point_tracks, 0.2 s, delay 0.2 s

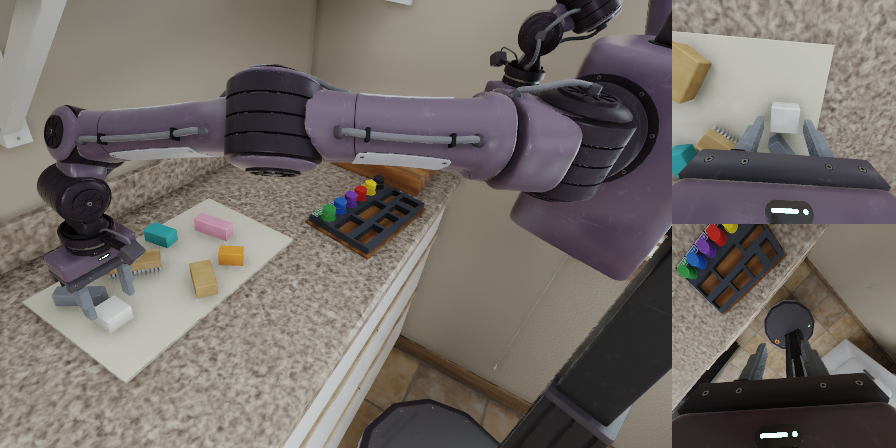R 323 -161 778, -13 80 59, 94 -9 32, 48. L -374 124 631, -13 80 58, -51 45 -73, 56. Base. Camera 577, 13 -80 -59
0: (517.9, 84.1, 0.707)
1: (480.0, 144.2, 0.767)
2: (507.1, 143.5, 0.789)
10: (90.5, 241.9, 0.561)
11: (85.7, 312.4, 0.604)
12: (129.0, 285.0, 0.659)
base: (0.000, 0.000, 0.000)

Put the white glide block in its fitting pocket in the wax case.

0: (517.5, 84.1, 0.708)
1: (479.7, 144.1, 0.767)
2: (506.8, 143.5, 0.789)
10: (93.3, 251.6, 0.573)
11: (88.4, 320.0, 0.616)
12: (130.6, 292.5, 0.671)
